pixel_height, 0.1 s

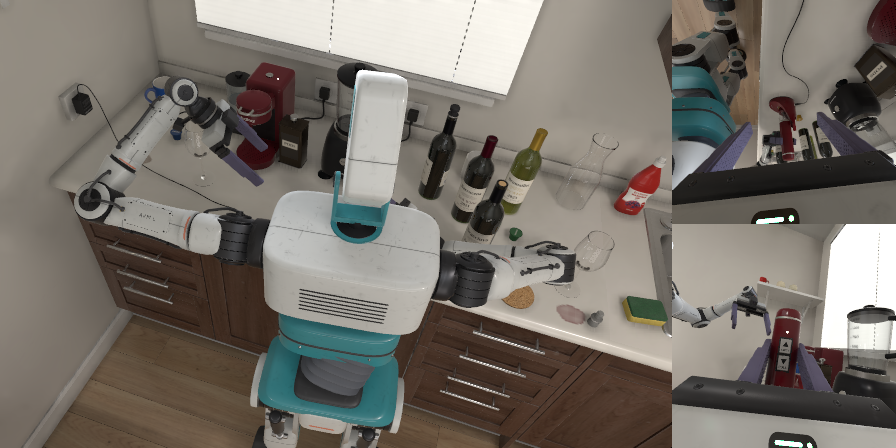R 132 917 963, -82 -38 44, 47 0 88, 46. L -121 856 969, 64 77 1, -1 0 100, 120. Base. Camera 1114, 6 74 67, 100 -8 0

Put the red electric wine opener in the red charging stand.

R355190188500500500490 L258162259 B500500500
